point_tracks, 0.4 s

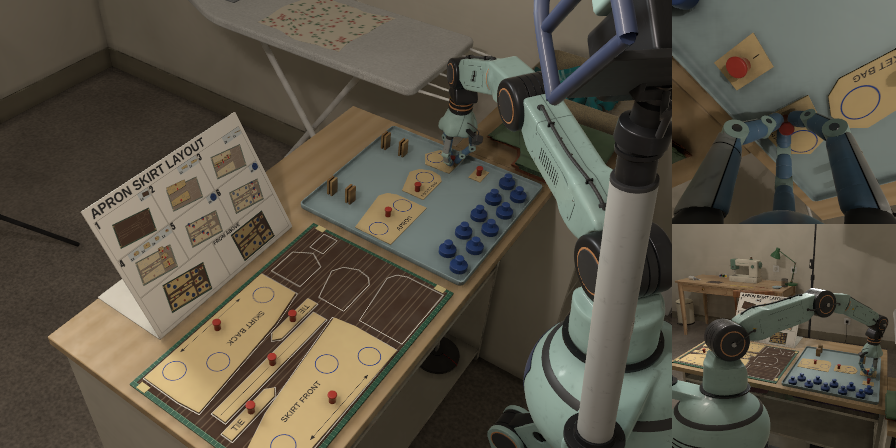R 304 -170 1834, 0 74 67, -99 -8 8, 8, tips 0 -9 146, 12 7 146, -11 6 147. Base. Camera 1126, 0 -74 -67
0: (457.9, 118.2, 1.753)
1: (457.8, 157.7, 1.833)
2: (446.8, 156.9, 1.835)
3: (0.000, -0.009, 0.146)
4: (0.012, 0.007, 0.146)
5: (-0.011, 0.006, 0.147)
base: (0.000, 0.000, 0.000)

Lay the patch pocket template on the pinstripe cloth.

0: (458.0, 109.4, 1.732)
1: (456.3, 149.6, 1.811)
2: (448.4, 149.0, 1.813)
3: (0.000, 0.002, 0.140)
4: (-0.004, -0.002, 0.137)
5: (0.005, -0.003, 0.137)
